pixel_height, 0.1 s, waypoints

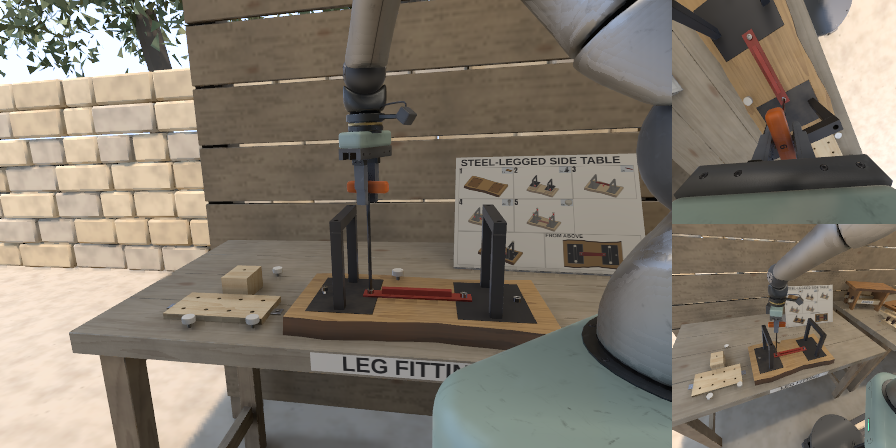R 53 127 781, 0 100 0, -59 0 -81, 24. Camera 355, -1 22 98, 100 4 0

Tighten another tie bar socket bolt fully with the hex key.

R367197227500555500476
